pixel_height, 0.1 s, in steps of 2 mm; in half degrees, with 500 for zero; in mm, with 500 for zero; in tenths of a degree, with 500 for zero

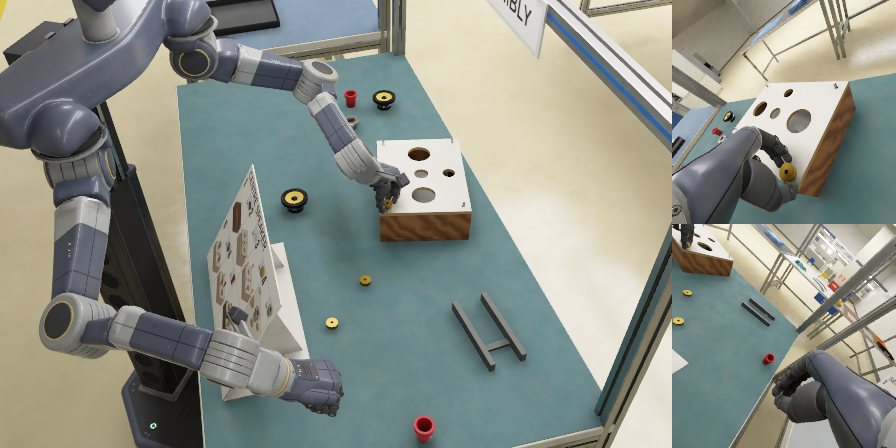R -81 950 573, 0 100 0, 94 0 34, 0, tips 15 43 124, 24 50 125, 6 51 125, -10 41 60, -21 41 55. L 67 1076 1190, 0 100 0, -53 0 -85, 27, tips 15 -26 125, 24 -67 125, 6 -68 125, -10 -41 66, -21 -39 59. Base. Camera 2012, -4 69 72, 100 5 0

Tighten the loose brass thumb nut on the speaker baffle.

R316403531t500503499i498497499m500498499r500500500l500500500 L386202468500500500480t500495500i500505500m500505500r500500499l500500500 B500500500
